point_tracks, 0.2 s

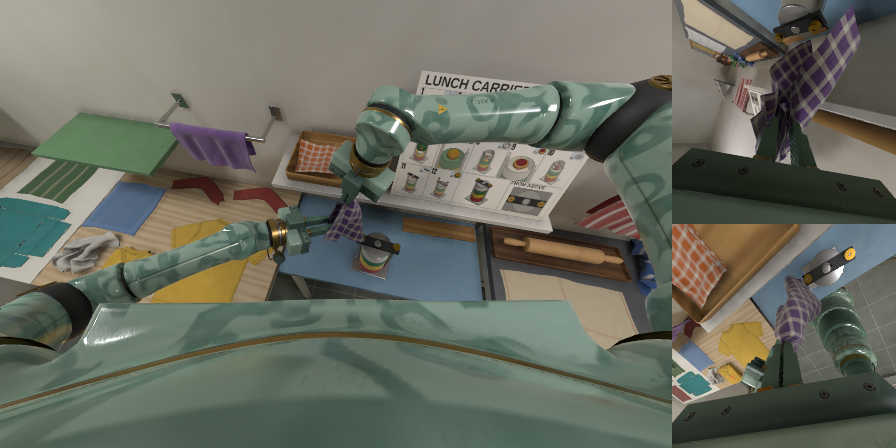R 25 -58 497, -23 40 89, 80 59 -6, 2. L -14 -2 566, 90 -17 41, -38 -77 52, 17. Base. Camera 908, 0 -48 -88
0: (365.1, 162.4, 0.391)
1: (342.4, 194.0, 0.498)
2: (350.4, 199.8, 0.497)
10: (282.5, 230.9, 0.517)
11: (327.0, 216.6, 0.575)
12: (332.4, 227.7, 0.556)
base: (0.000, 0.000, 0.000)

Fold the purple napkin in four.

0: (365.1, 162.4, 0.391)
1: (342.7, 194.3, 0.498)
2: (350.0, 199.5, 0.497)
10: (282.9, 231.1, 0.517)
11: (327.6, 217.4, 0.574)
12: (332.4, 227.4, 0.557)
